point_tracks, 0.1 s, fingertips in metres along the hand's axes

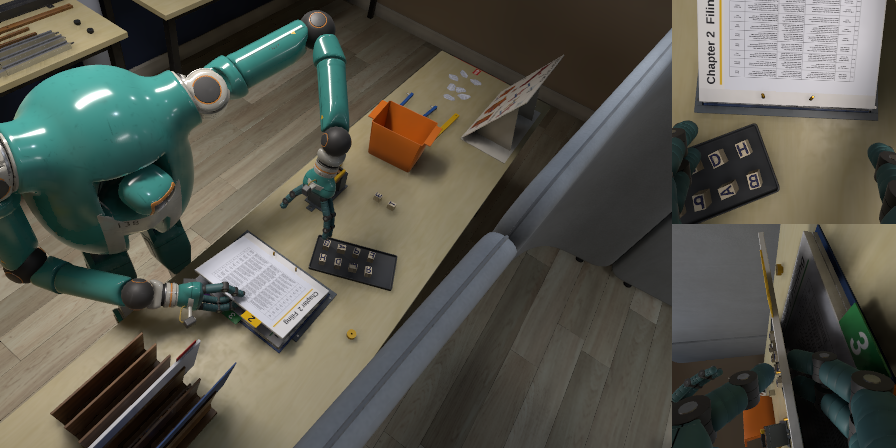R -253 187 1192, 91 9 40, -36 62 69, 10, tips 0 -16 146, 12 10 145, -12 13 147. L -80 -15 1246, -35 78 52, -80 -53 27, 126, tips 0 75 145, 12 -74 147, -12 -74 147. Base. Camera 1152, 15 -60 -78
0: (187.2, 294.7, 1.144)
1: (237.3, 292.9, 1.182)
2: (234.7, 299.0, 1.203)
3 thumb: (0.000, -0.016, 0.146)
4 index: (0.012, 0.010, 0.145)
5 middle: (-0.012, 0.013, 0.147)
10: (319.8, 180.1, 1.184)
11: (283.9, 203.0, 1.266)
12: (326.8, 232.1, 1.227)
13 thumb: (0.000, 0.075, 0.145)
14 index: (0.012, -0.074, 0.147)
15 middle: (-0.012, -0.074, 0.147)
base: (0.000, 0.000, 0.000)

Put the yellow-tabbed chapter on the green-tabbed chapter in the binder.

0: (189.9, 293.7, 1.141)
1: (238.8, 296.2, 1.191)
2: (234.3, 302.1, 1.211)
3 thumb: (0.000, -0.017, 0.146)
4 index: (0.012, 0.011, 0.145)
5 middle: (-0.012, 0.013, 0.146)
10: (319.9, 180.1, 1.184)
11: (284.0, 203.0, 1.266)
12: (326.9, 232.1, 1.227)
